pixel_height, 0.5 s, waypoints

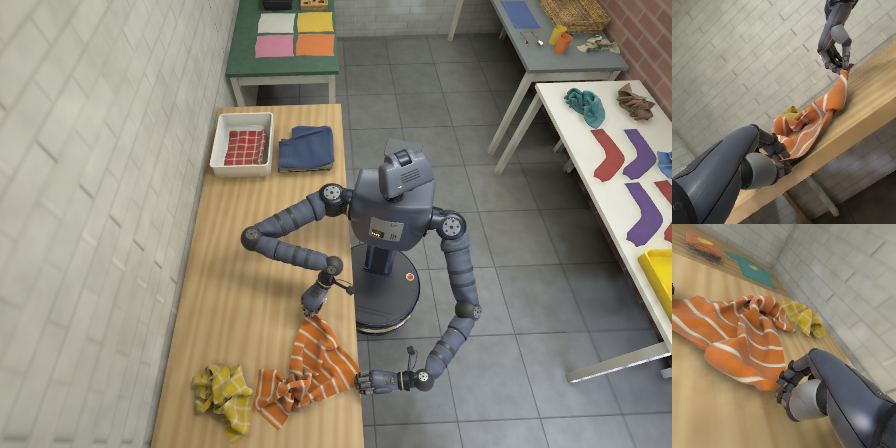R -86 1351 448, -4 99 -10, -68 -10 -73, 0, tips 18 47 120, 22 61 126, 4 59 126, -13 54 122, -28 55 109. L 86 1416 215, -64 76 0, 76 64 0, 2, tips 15 -51 123, 21 -69 125, 4 -68 124, -12 -65 122, -27 -68 109. Base. Camera 1423, -1 85 53, 100 1 0

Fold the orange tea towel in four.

R315310073t501518491i498482493m500491496r500501500l500500500 L361379009500500500498t500496498i500503500m500503501r500501500l500503500 B500500500
